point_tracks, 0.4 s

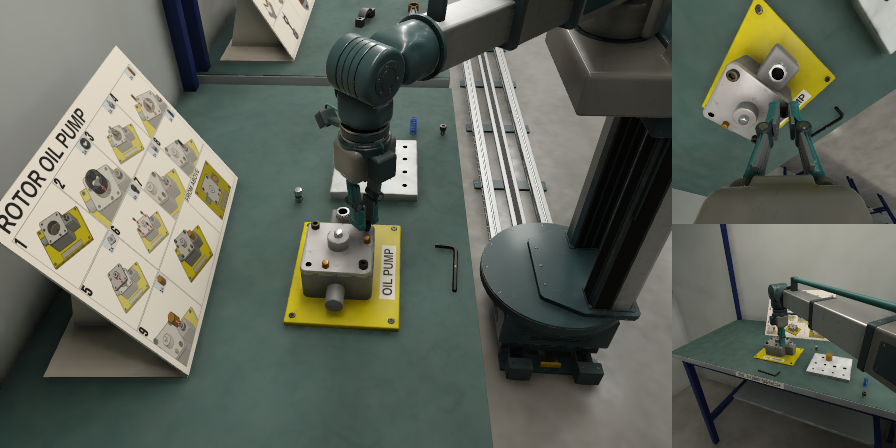R 41 -12 798, 3 74 67, 80 -42 43, 11. Base. Camera 1477, -3 -74 -67
0: (363.6, 145.3, 0.718)
1: (354.8, 218.8, 0.792)
2: (371.3, 210.2, 0.805)
base: (0.000, 0.000, 0.000)

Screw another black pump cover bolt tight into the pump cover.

0: (368.5, 146.5, 0.719)
1: (361.0, 213.6, 0.803)
2: (373.9, 217.1, 0.796)
